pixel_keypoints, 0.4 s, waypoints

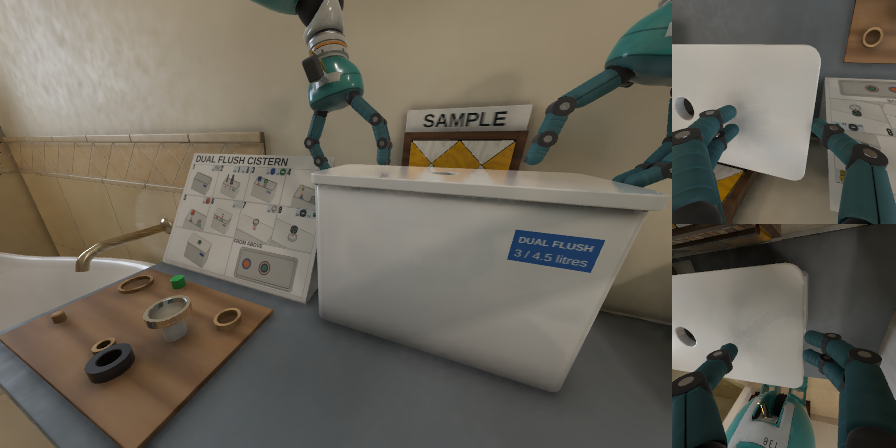R 295 -64 252, -25 91 34, 88 36 -30, 74, tips 0 -61 145, 12 30 147, -12 29 146. L 18 -99 367, 18 97 17, -89 9 44, 81, tips 0 38 146, 12 -60 147, -12 -60 147. Base. Head 23 20. Camera 1075, 0 -94 -34

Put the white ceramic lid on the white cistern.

R844225500699393515836439479t500500500i500529500m500530501 L498287494484416498544394488t500505501i500500500m500501500 B500500500
